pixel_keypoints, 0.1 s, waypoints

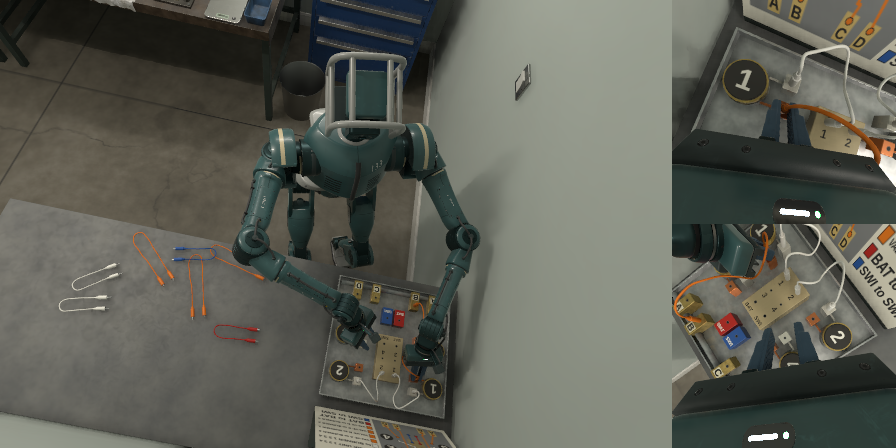R 98 356 1244, 35 63 69, -54 74 -41, 29. L 259 490 1316, -11 86 50, -99 -7 -10, 11. Base. Camera 2203, 12 -41 -91

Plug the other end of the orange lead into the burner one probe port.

R519645500535663500527683500 L587686500576725500581725500 B499500500
